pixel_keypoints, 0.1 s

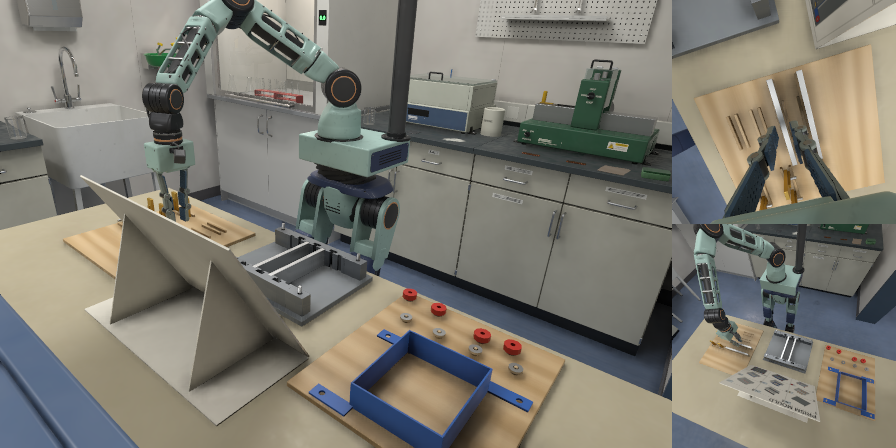R -393 -24 1116, -3 92 40, -65 28 -70, 24. Base. Camera 521, 3 -92 -40

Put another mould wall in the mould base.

R337421502350486503335494503 B500500500
